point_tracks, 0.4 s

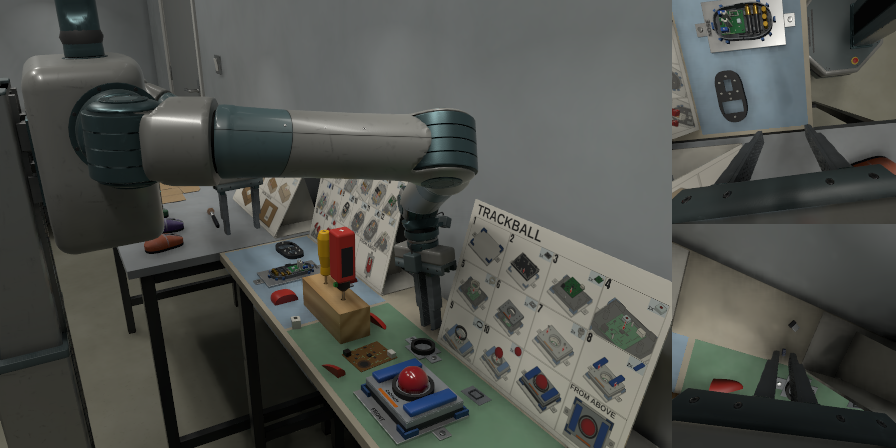R 200 204 1215, 13 96 23, 62 10 -78, 18. L -263 8 1623, 3 93 36, -87 20 -44, 76. Base. Camera 656, -3 -93 -36
0: (424.4, 266.0, 1.187)
1: (423.4, 318.0, 1.229)
2: (436.8, 322.2, 1.200)
10: (237.2, 184.9, 1.579)
11: (224.9, 229.3, 1.601)
12: (257.0, 222.3, 1.644)
base: (0.000, 0.000, 0.000)

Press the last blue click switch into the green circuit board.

0: (423.8, 268.6, 1.189)
1: (426.4, 321.5, 1.224)
2: (433.5, 323.7, 1.208)
